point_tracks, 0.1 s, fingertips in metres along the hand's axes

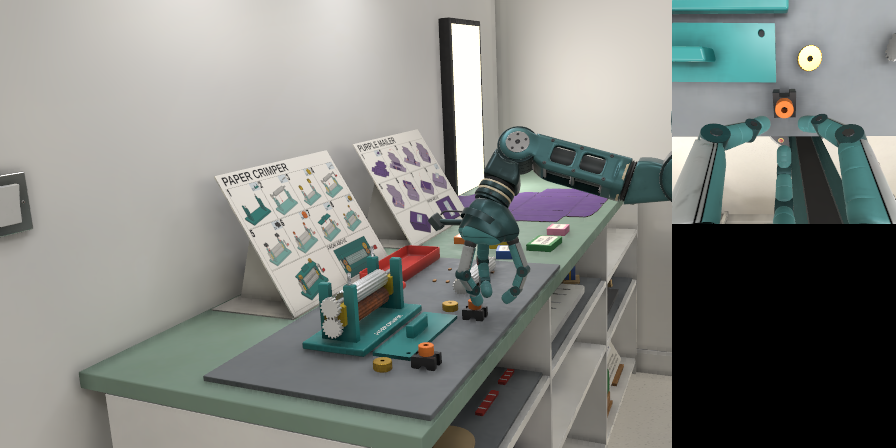R 258 116 1191, 7 98 19, 86 -16 49, 38, tips 0 -28 153, 24 14 153, -23 13 152. Base. Camera 1277, -7 -98 -19
0: (487.4, 222.1, 1.168)
1: (476.4, 296.0, 1.177)
2: (502.5, 288.8, 1.205)
3 thumb: (0.000, -0.028, 0.153)
4 index: (0.024, 0.014, 0.153)
5 middle: (-0.023, 0.013, 0.152)
base: (0.000, 0.000, 0.000)

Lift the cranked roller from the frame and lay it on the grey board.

0: (479.3, 207.1, 1.164)
1: (467.1, 281.7, 1.172)
2: (496.1, 274.2, 1.203)
3 thumb: (0.000, -0.030, 0.153)
4 index: (0.026, 0.015, 0.153)
5 middle: (-0.026, 0.015, 0.153)
